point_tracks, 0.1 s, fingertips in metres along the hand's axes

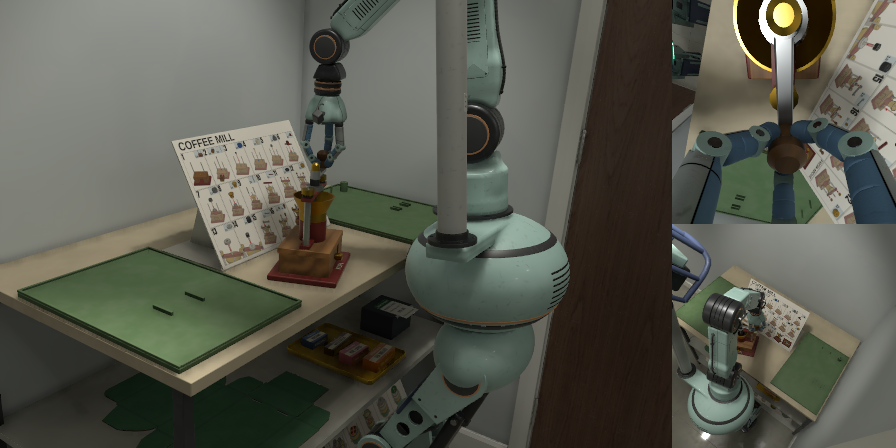R -27 -144 1483, -6 94 34, -76 -27 60, 13, tips 0 -12 146, 13 8 146, -14 8 146. Base. Camera 563, 6 -95 -32
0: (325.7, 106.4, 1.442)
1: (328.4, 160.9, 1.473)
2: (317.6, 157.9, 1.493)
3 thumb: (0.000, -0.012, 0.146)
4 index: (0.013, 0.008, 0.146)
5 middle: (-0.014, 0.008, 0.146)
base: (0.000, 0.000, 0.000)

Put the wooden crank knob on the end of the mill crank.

0: (325.8, 106.4, 1.442)
1: (326.4, 160.3, 1.477)
2: (319.7, 158.4, 1.489)
3 thumb: (-0.001, -0.007, 0.144)
4 index: (0.007, 0.005, 0.143)
5 middle: (-0.006, 0.004, 0.142)
